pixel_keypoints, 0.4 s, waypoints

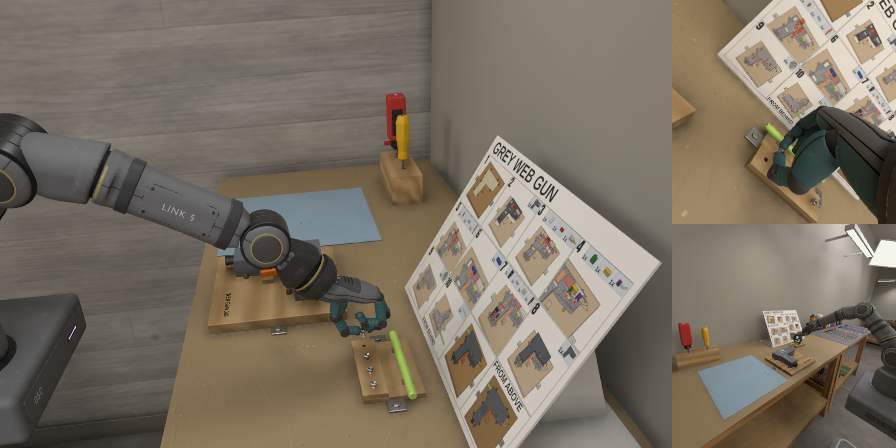R 43 160 842, 17 89 43, 98 -19 2, 1, tips 14 28 90, 15 47 92, 5 37 61. Base. Camera 535, -6 -91 -42

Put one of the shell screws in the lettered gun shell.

R493503519501612518512609518t500500500i500500500m500500500 B500500500
